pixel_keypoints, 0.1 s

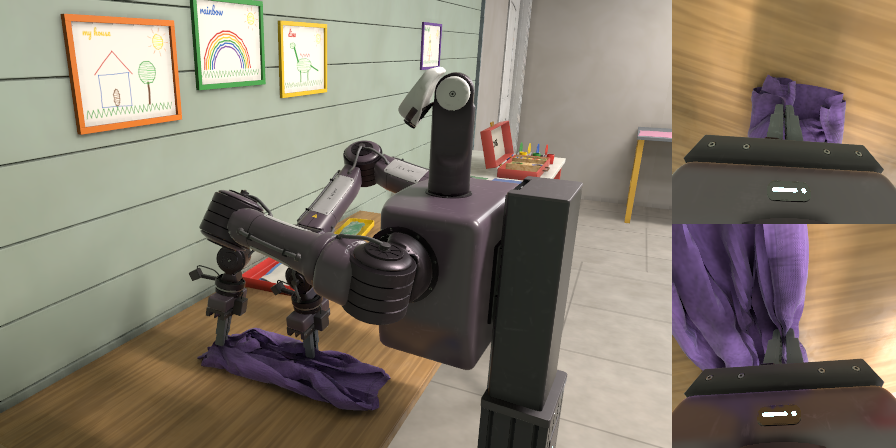R -56 297 1278, 6 91 41, 51 -38 77, 6. L -273 275 1297, -18 96 21, 28 -16 95, 3. Base. Camera 1486, 0 -95 -31

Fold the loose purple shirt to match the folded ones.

R470624499473691502477684498 L394601507387670502384673507 B500500500
